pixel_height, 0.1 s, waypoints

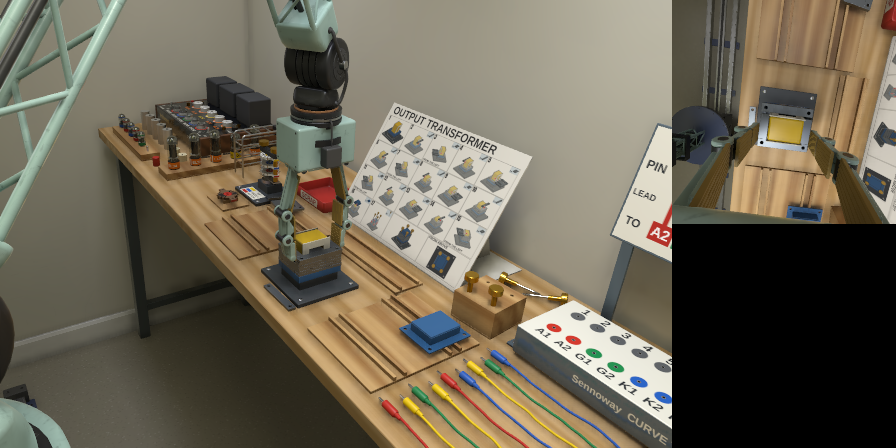R -17 541 1005, 2 100 -1, 83 -1 55, 95. Camera 639, 2 45 89, 100 -5 0

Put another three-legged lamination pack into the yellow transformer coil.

R312239098501501502494
